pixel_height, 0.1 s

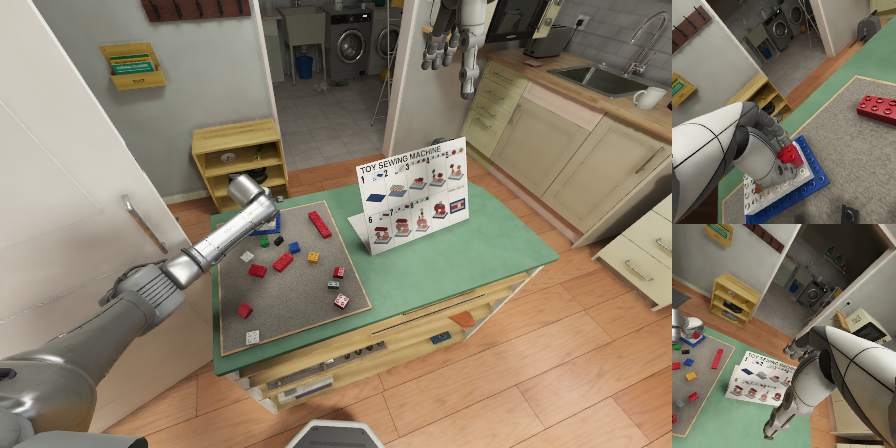R 168 146 442, 0 100 0, -11 0 99, 104, tips 9 -10 133, 25 112 135, 6 113 135, -11 113 131. L -239 676 658, 1 100 1, 11 1 -99, 25, tips 15 -29 134, 25 -71 135, 6 -71 135, -12 -47 60. Base. Camera 736, 0 74 67, 100 0 0

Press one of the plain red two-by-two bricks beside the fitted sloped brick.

R445073590m500500500 L268215051500500500485t502464485i497521493m500518492r500500500 B500500500
